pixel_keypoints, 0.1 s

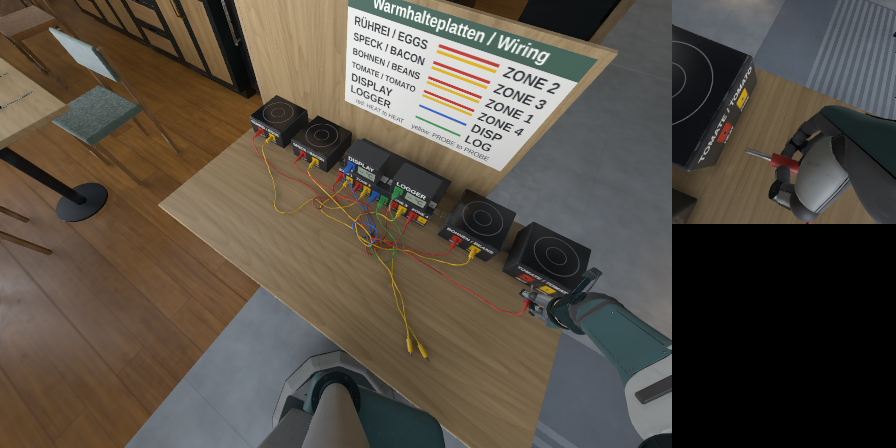R 503 199 682, -20 -18 96, 60 75 27, 1, tips 15 36 106, 19 59 108, 6 45 63. Base. Head 108 62. Camera 1579, 0 -47 -88

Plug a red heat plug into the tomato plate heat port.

R730645538682607533683611530t501510495i502490494m500500500 B500500500
